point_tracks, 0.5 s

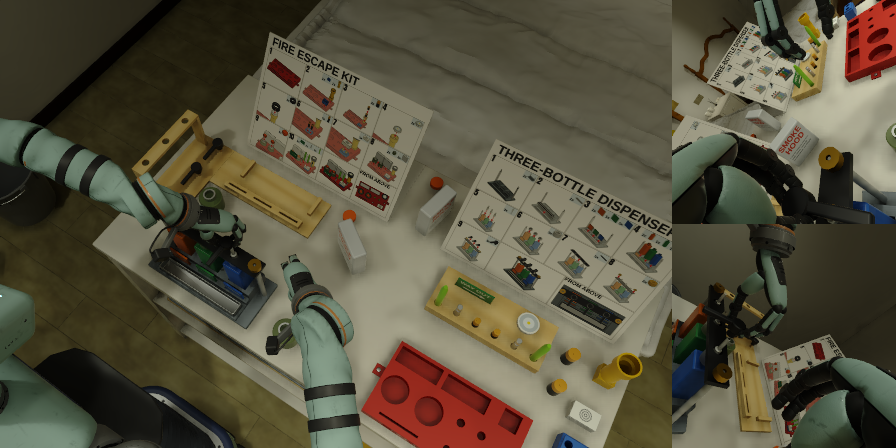R -71 110 986, -6 26 96, -29 -93 23, 36, tips 13 15 105, 20 63 105, 5 63 105. L -210 31 1063, -1 44 90, -97 20 -11, 18, tips 13 -23 104, 22 -54 106, 6 -53 105. Base. Camera 1192, 0 -45 -89
0: (294.3, 273.0, 0.871)
1: (299.2, 299.9, 0.980)
2: (290.6, 270.0, 0.993)
3: (0.013, 0.015, 0.105)
4: (0.020, 0.063, 0.105)
5: (0.005, 0.063, 0.105)
10: (213.3, 210.7, 0.955)
11: (215.3, 241.4, 1.061)
12: (234.9, 237.4, 1.065)
13: (0.013, -0.023, 0.104)
14: (0.022, -0.054, 0.106)
15: (0.006, -0.053, 0.105)
base: (0.000, 0.000, 0.000)

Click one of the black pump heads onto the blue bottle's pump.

0: (294.3, 272.9, 0.871)
1: (299.2, 299.9, 0.980)
2: (290.6, 270.0, 0.993)
4: (0.020, 0.063, 0.106)
10: (212.5, 210.3, 0.955)
11: (218.5, 240.3, 1.062)
12: (230.4, 237.9, 1.064)
13: (0.017, -0.051, 0.093)
14: (0.018, -0.038, 0.100)
15: (0.005, -0.038, 0.098)
